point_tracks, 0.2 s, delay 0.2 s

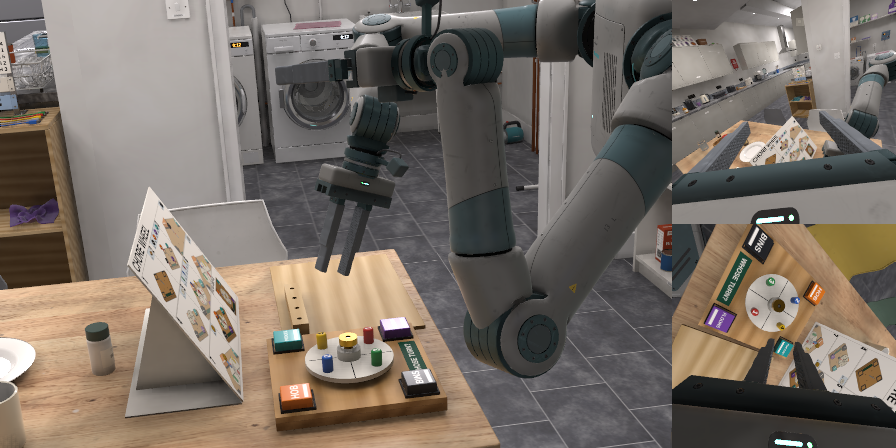R -4 72 1461, -27 96 12, -82 -16 -56, 36. L -18 -212 1197, -66 -7 75, 75 -16 64, 128. Base. Camera 738, -6 -94 -33
0: (351.4, 197.6, 1.447)
1: (345.7, 267.0, 1.476)
2: (319.1, 262.7, 1.445)
10: (381.7, 66.2, 1.107)
11: (360.3, 69.3, 1.245)
12: (280.2, 74.7, 1.149)
base: (0.000, 0.000, 0.000)

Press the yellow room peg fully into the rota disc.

0: (334.3, 217.5, 1.429)
1: (331.3, 281.2, 1.482)
2: (323.6, 289.7, 1.434)
10: (381.6, 66.2, 1.106)
11: (360.3, 69.5, 1.244)
12: (280.1, 74.9, 1.149)
